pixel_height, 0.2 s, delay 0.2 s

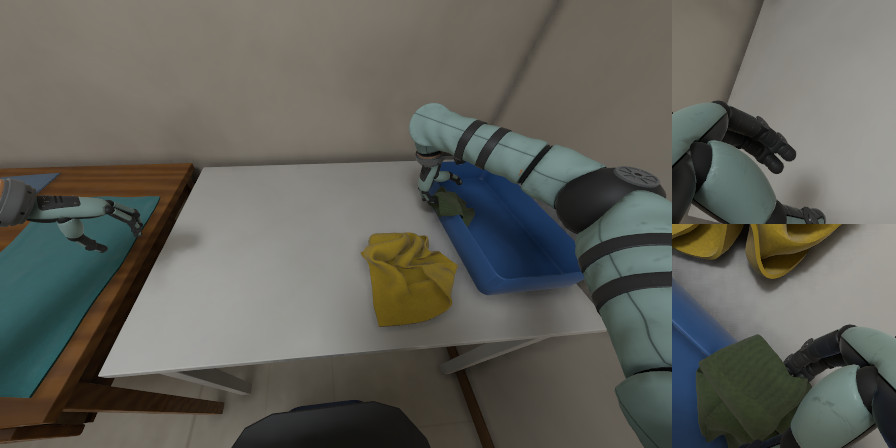R 297 381 447, 86 50 9, -50 86 -5, 53, tips 13 5 104, 18 70 105, 4 72 105. L -395 340 251, 1 100 0, -70 0 -71, 41, tips 13 -12 105, 18 -66 106, 3 -66 105. Base. Head -6 37. Camera 494, 2 76 65, 100 -2 0

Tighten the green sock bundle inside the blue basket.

R444191113500500500486t500508500i500492500m500492500 L118238154500500500501t500501500i500500500m500500500 B500500500
